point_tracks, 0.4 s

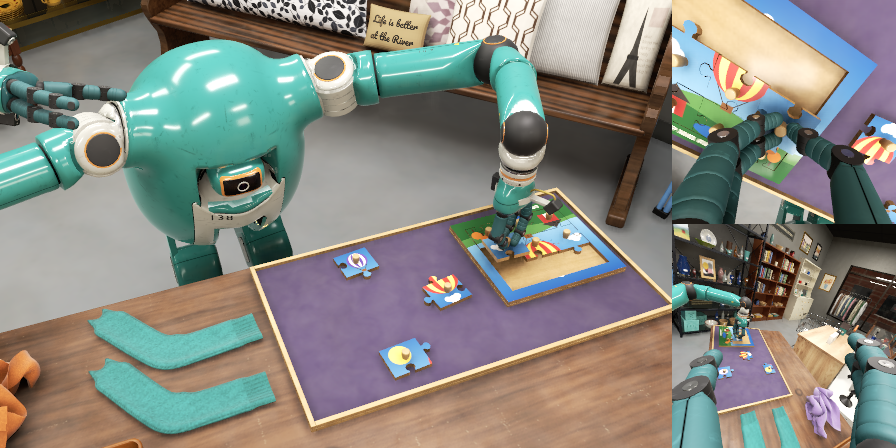R -316 -157 857, 99 16 -3, -8 33 -94, 126, tips 0 -75 146, 12 74 147, -12 74 147. L 311 28 1206, 5 73 68, -67 53 -52, 2, tips 0 10 145, 12 -9 147, -12 -9 147. Base. Camera 873, -2 -76 -65
0: (1.6, 87.7, 0.860)
1: (113.8, 93.7, 0.926)
2: (65.4, 112.0, 0.788)
3: (0.000, -0.075, 0.146)
4: (0.012, 0.074, 0.147)
5: (-0.012, 0.074, 0.147)
10: (513.9, 187.6, 1.125)
11: (502.1, 241.5, 1.200)
12: (508.6, 234.8, 1.212)
13: (0.000, 0.010, 0.145)
14: (0.012, -0.009, 0.147)
15: (-0.012, -0.009, 0.147)
base: (0.000, 0.000, 0.000)

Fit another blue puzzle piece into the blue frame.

0: (1.4, 87.8, 0.860)
1: (113.6, 93.6, 0.926)
2: (65.2, 111.8, 0.788)
10: (513.5, 190.5, 1.128)
11: (501.7, 243.6, 1.205)
12: (507.6, 237.7, 1.215)
13: (0.000, 0.006, 0.144)
14: (0.012, -0.005, 0.146)
15: (-0.012, -0.006, 0.146)
